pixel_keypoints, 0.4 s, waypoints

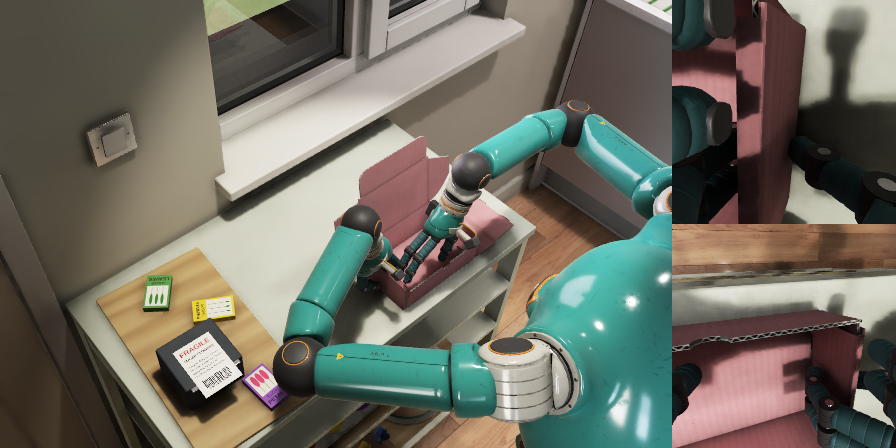R 180 81 1481, -30 76 58, -69 24 -68, 110, tips 0 -64 145, 12 63 147, -12 63 147. L 91 118 1517, 19 50 84, -71 66 -23, 6, tips 0 11 145, 12 -12 146, -12 -13 146. Base. Camera 1242, 2 -66 -75

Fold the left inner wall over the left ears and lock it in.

R608499510605552511565579509t500500501i500500500m500500500 L534543500539588501546578500t500499499i500504498m500503498 B500500500
